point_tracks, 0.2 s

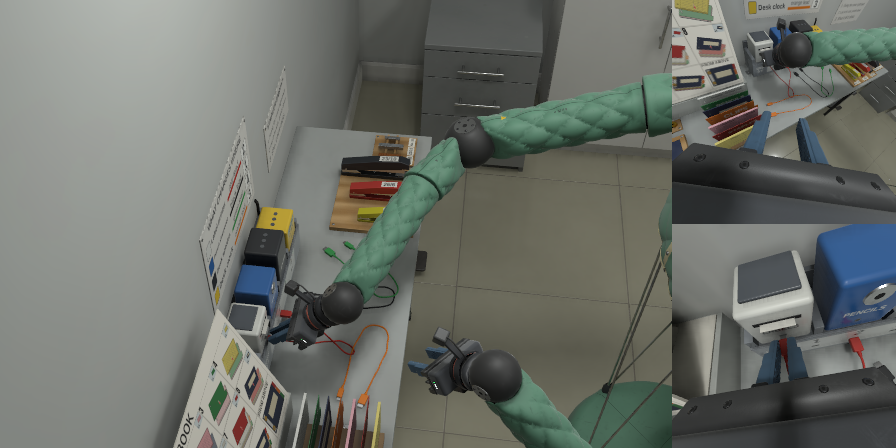R -134 247 2002, -71 40 58, 16 -72 68, 11. L 164 256 1701, -50 1 87, 75 -49 44, 36. Base. Camera 1724, -3 -69 -72
0: (312.1, 316.4, 1.932)
1: (273.0, 340.2, 1.992)
2: (275.8, 329.0, 2.013)
10: (461.9, 367.7, 1.597)
11: (433.1, 350.9, 1.714)
12: (411.7, 367.6, 1.689)
base: (0.000, 0.000, 0.000)

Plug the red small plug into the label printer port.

0: (309.5, 315.6, 1.933)
1: (270.8, 337.3, 1.996)
2: (272.7, 330.1, 2.009)
10: (462.0, 367.6, 1.597)
11: (433.2, 350.8, 1.713)
12: (411.8, 367.5, 1.689)
